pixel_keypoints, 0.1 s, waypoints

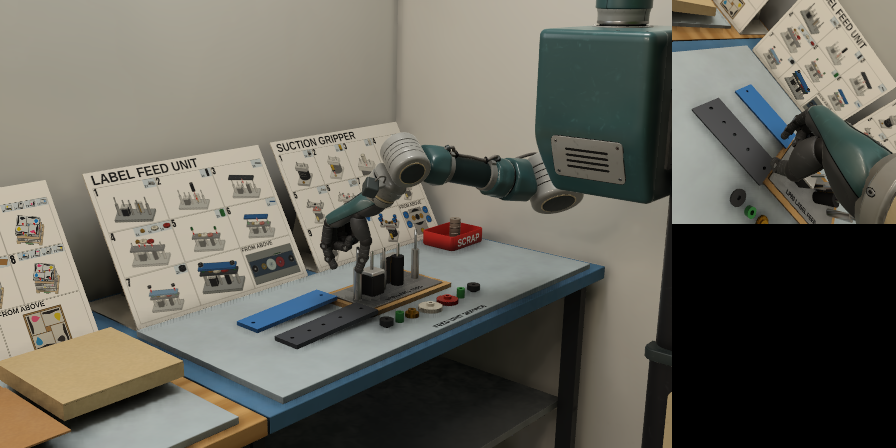R 18 71 1590, 1 96 29, -90 -11 43, 20, tips 15 23 124, 15 71 125, 6 44 74, -10 40 66, -21 39 60. Base. Camera 597, 0 -97 -26

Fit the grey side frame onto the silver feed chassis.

R494499481502599481487593483t500500500i500500500m500500500r500500499l499501499 B500499500
